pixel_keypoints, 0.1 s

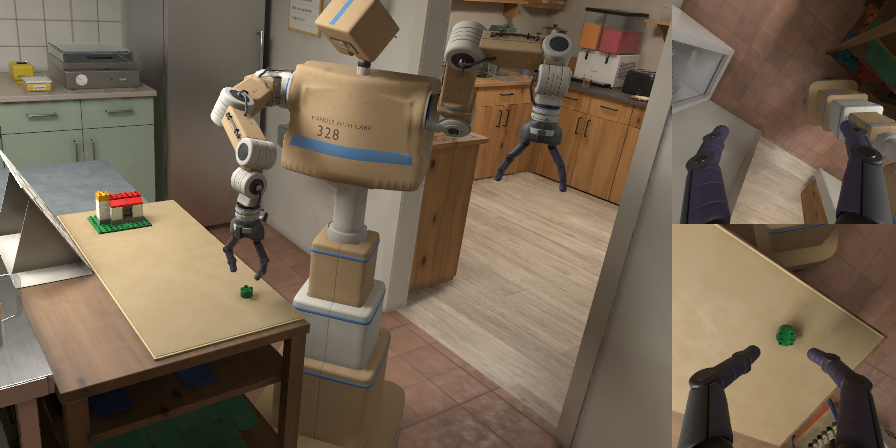R -227 118 1612, -9 92 38, 89 24 -39, 55, tips 0 -36 146, 0 35 147. L 460 -102 1510, -9 92 38, -96 -19 23, 126, tips 0 75 146, 0 -74 147. Base. Camera 831, 9 -92 -38

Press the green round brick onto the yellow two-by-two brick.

R411504500397562500422574500t500500500i500500500 L704361499661427499725443499 B500500500
